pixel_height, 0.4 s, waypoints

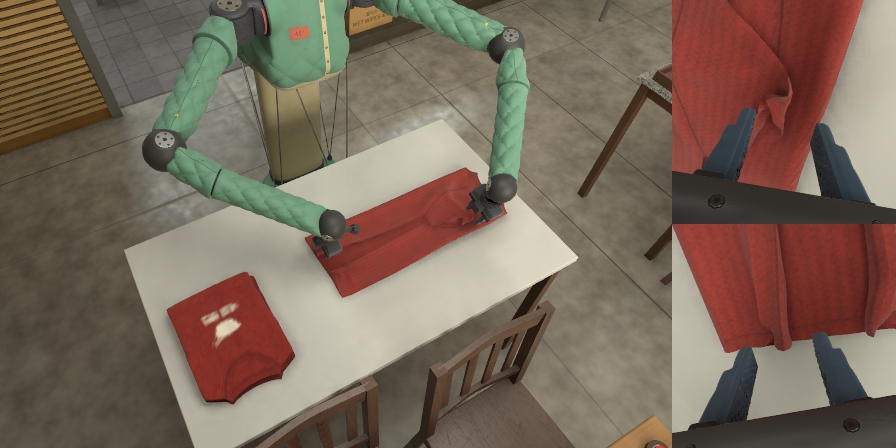R -57 1361 894, -14 95 26, 46 30 -84, 47. L 447 1355 1021, -14 96 26, 46 30 -84, 47. Base. Camera 1430, -1 81 59, 100 1 0

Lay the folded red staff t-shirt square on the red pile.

R324241106500500500503 L478207112500500500503 B500500500
